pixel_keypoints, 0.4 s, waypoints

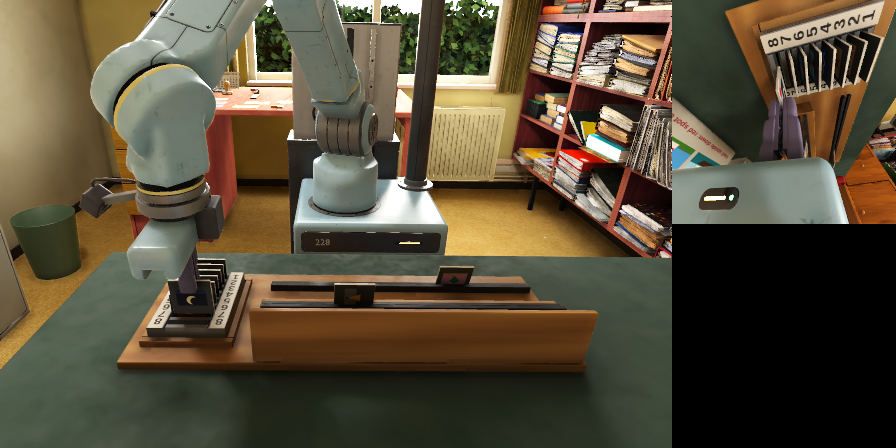R -162 59 481, -1 87 50, -1 -50 87, 2. Base. Camera 355, 2 -91 -42

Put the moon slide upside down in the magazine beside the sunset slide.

R336436505352591509356576500 B500501500
